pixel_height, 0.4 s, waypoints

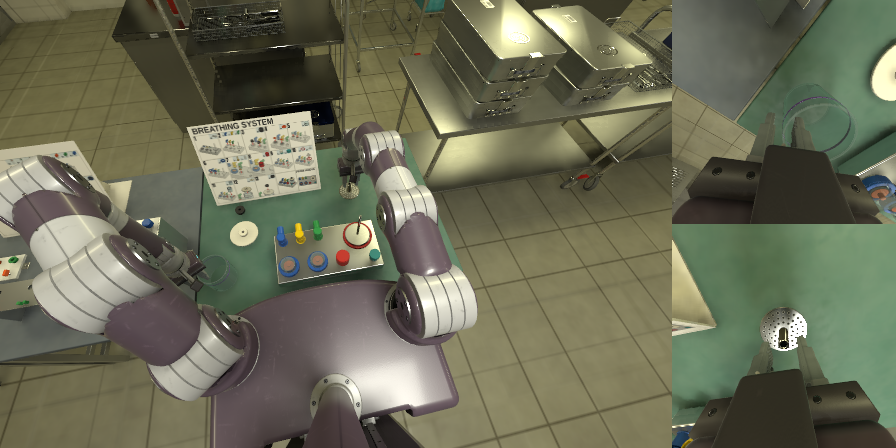R 56 815 618, 0 100 0, 98 0 19, 36. L -424 787 224, 0 100 0, 76 0 65, 26. Base. Camera 879, 0 88 47, 100 0 0

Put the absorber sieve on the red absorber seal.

R349182057501500500500 L198278092500500500500 B500500500
